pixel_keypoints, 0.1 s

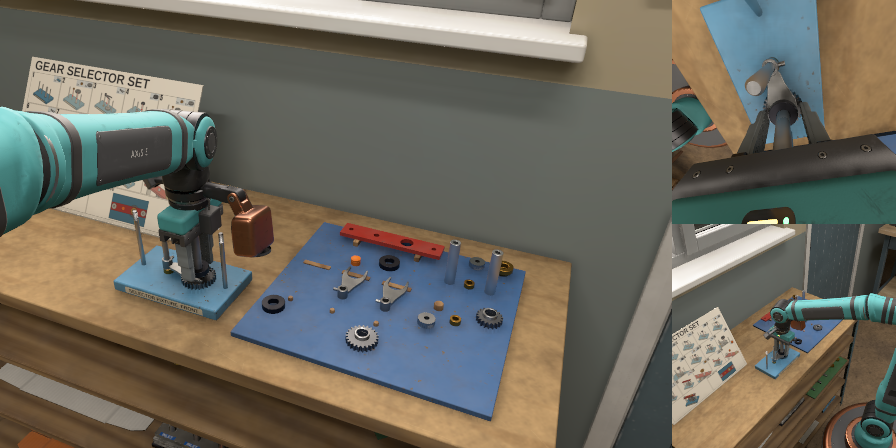R -230 67 963, -3 85 52, 37 -48 80, 44. Base. Camera 619, 3 -85 -52

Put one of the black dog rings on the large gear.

R355452490351565487374532493 B500500500
